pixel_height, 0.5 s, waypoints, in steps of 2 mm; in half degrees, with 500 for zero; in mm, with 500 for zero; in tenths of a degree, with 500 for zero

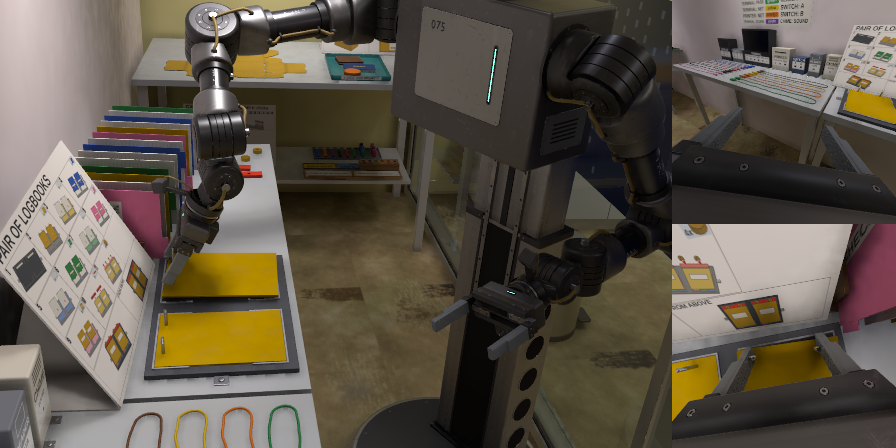R -276 718 1206, -46 88 -4, -16 -3 99, 85. L 233 667 941, -78 17 -60, -58 18 80, 110. Base. Camera 1616, 2 46 89, 100 -5 0

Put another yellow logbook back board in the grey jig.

R169265446498496496485 L465335475
